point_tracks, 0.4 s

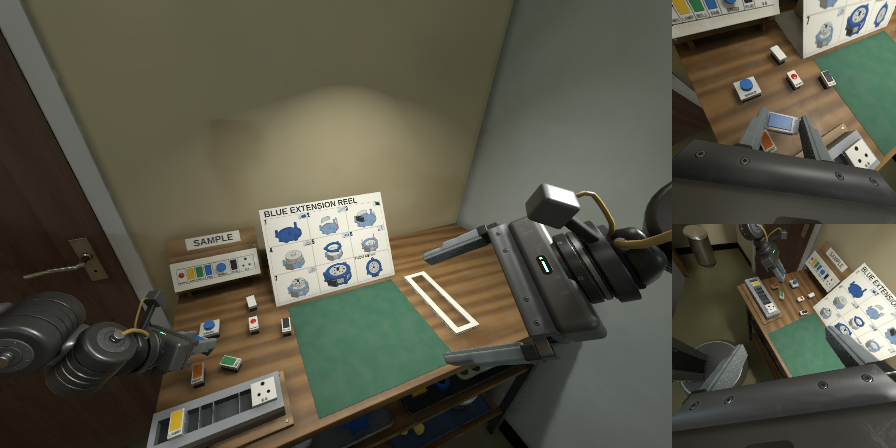R 130 92 306, -69 42 59, 2 -80 60, 110. L -294 252 560, 24 30 93, 94 17 -29, 44. Base. Camera 614, 0 -87 -49
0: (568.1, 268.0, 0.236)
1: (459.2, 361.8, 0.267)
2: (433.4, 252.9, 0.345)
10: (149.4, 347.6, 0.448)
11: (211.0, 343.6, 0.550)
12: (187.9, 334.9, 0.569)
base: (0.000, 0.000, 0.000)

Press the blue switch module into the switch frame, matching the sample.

0: (568.6, 268.1, 0.236)
1: (459.6, 361.8, 0.267)
2: (433.7, 252.9, 0.345)
10: (128.7, 370.4, 0.416)
11: (202.2, 375.6, 0.493)
12: (192.3, 357.3, 0.526)
